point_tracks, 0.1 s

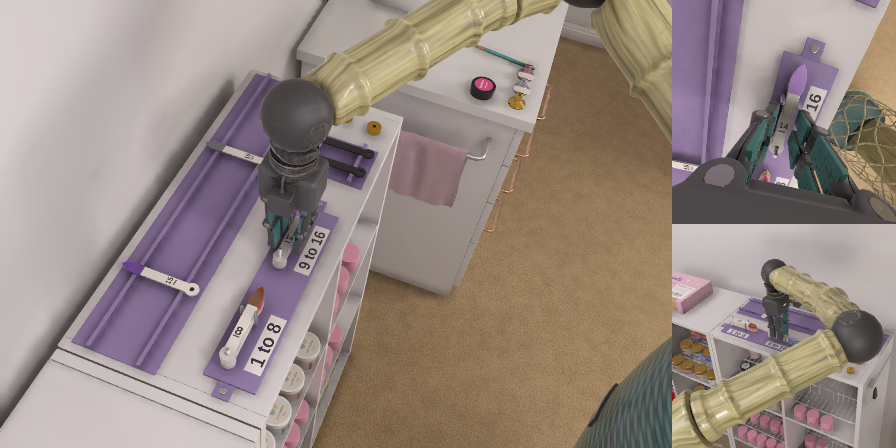R -66 11 1016, -9 60 79, 93 33 -15, 24. Camera 862, 9 -60 -79
0: (292.2, 175.7, 0.921)
1: (275.0, 225.3, 1.019)
2: (303.3, 235.3, 1.013)

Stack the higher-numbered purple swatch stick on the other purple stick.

0: (292.1, 174.2, 0.919)
1: (275.0, 223.9, 1.017)
2: (303.5, 234.0, 1.011)
